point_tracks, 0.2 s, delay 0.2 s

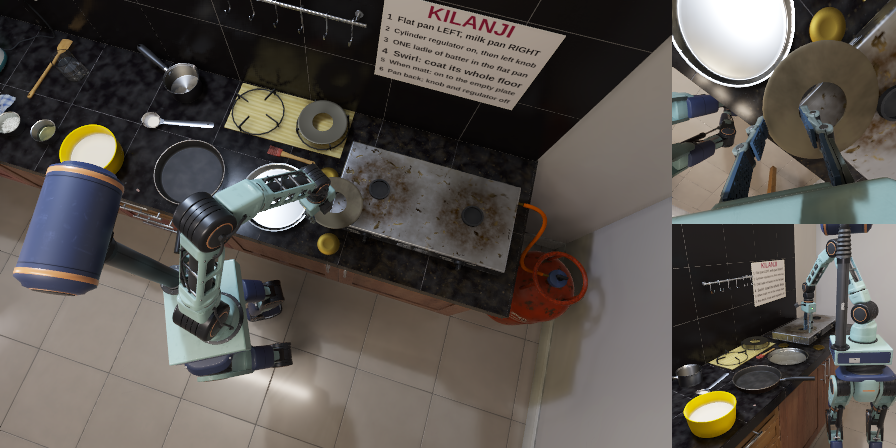R -52 -39 1336, 2 26 96, 76 -63 16, 53. Base. Camera 2244, 0 -29 -96
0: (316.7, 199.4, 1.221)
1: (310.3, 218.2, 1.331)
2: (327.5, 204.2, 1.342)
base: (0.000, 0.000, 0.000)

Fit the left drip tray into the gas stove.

0: (333.8, 192.9, 1.235)
1: (327.1, 211.2, 1.346)
2: (342.2, 198.8, 1.356)
